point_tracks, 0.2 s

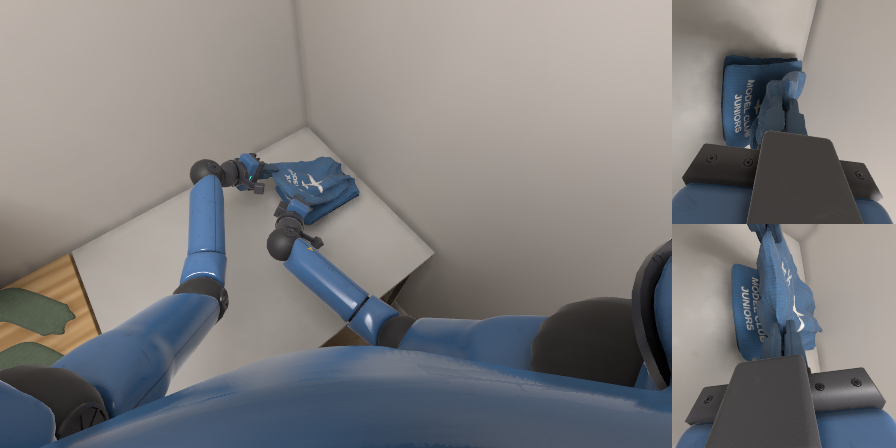R -108 -68 859, 4 -51 86, 52 -72 -45, 7. L -193 -162 908, 53 -19 82, 50 -72 -49, 6. Base. Camera 1641, 0 -49 -87
0: (290.5, 220.0, 0.756)
1: (295.3, 202.7, 0.866)
2: (299.7, 195.5, 0.853)
10: (239.8, 171.8, 0.809)
11: (272.9, 166.1, 0.902)
12: (269.5, 173.1, 0.915)
base: (0.000, 0.000, 0.000)

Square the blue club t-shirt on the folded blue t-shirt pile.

0: (292.9, 212.4, 0.738)
1: (297.6, 195.7, 0.847)
2: (302.1, 188.5, 0.835)
10: (241.4, 163.0, 0.790)
11: (274.8, 158.8, 0.884)
12: (271.2, 165.9, 0.897)
